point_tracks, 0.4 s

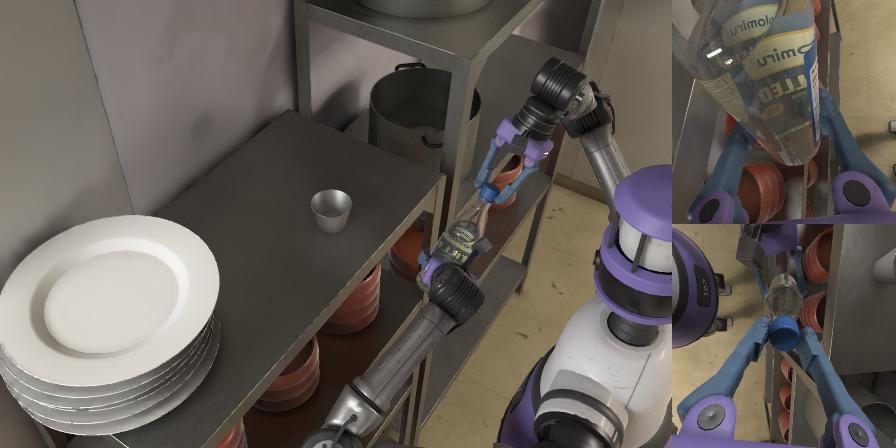R 277 -63 1249, -40 78 48, -69 -60 40, 30. L 203 80 1340, 5 -16 99, 90 44 3, 63. Camera 2258, 0 -71 -71
0: (528.6, 129.8, 1.191)
1: (503.4, 195.5, 1.239)
2: (481.3, 178.9, 1.259)
10: (449.4, 280.6, 1.221)
11: (462.0, 275.0, 1.341)
12: (422.5, 255.7, 1.339)

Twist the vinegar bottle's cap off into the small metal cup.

0: (529.4, 129.5, 1.190)
1: (497.8, 188.5, 1.251)
2: (488.3, 185.3, 1.245)
10: (450.2, 279.7, 1.220)
11: (460.1, 273.4, 1.340)
12: (425.2, 256.3, 1.337)
